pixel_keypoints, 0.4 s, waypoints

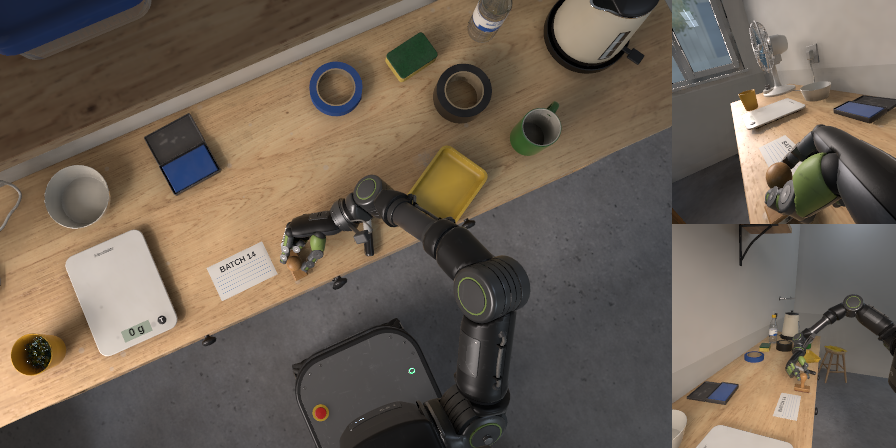R -81 74 1284, -28 84 46, -94 -33 3, 16, tips 16 29 113, 18 72 113, 6 50 70, -12 46 64, -26 44 58. Camera 1344, 1 -11 -99

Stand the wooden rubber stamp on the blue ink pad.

R474477497463556497453551497t502511497i501491499m500500496r500500496l502500497
